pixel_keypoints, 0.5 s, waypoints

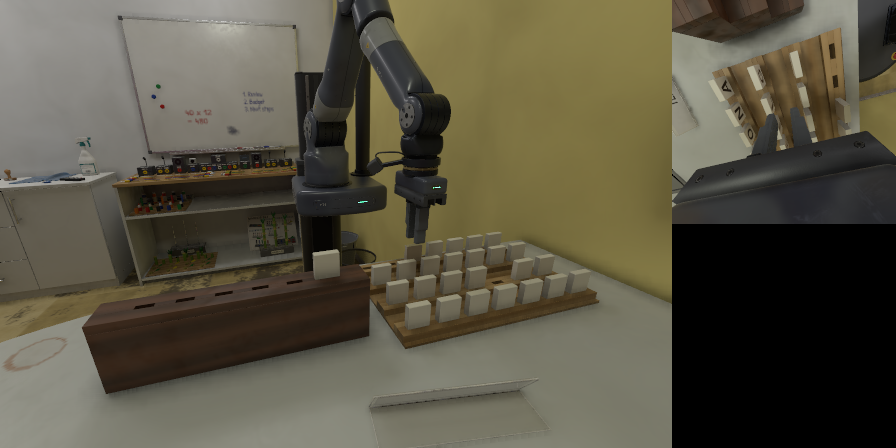R 158 21 596, 2 94 33, -27 -31 91, 21. Base. Camera 359, -3 -95 -32

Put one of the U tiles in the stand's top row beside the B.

R622451644622532640611522632
